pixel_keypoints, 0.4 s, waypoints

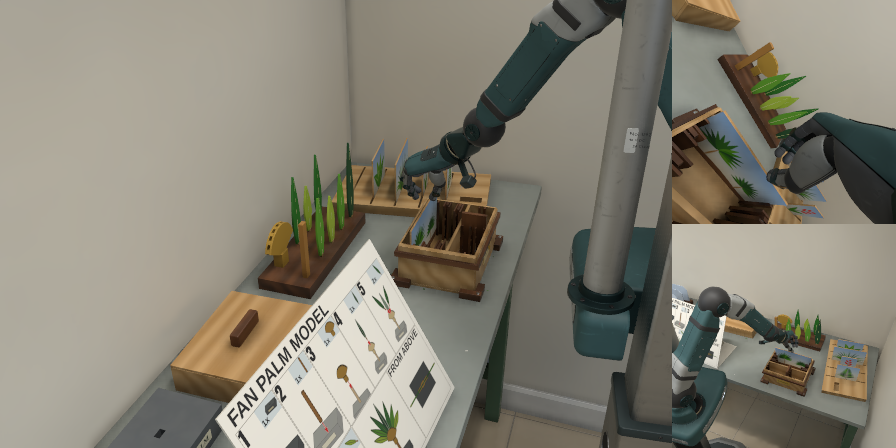R 185 -63 1436, 13 60 79, -93 -19 30, 20, tips 15 30 125, 21 64 126, 4 64 126. Base. Camera 833, -5 -87 -50

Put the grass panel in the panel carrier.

R585394499598454498577449500t500500500i500500500m500500500 B500500500
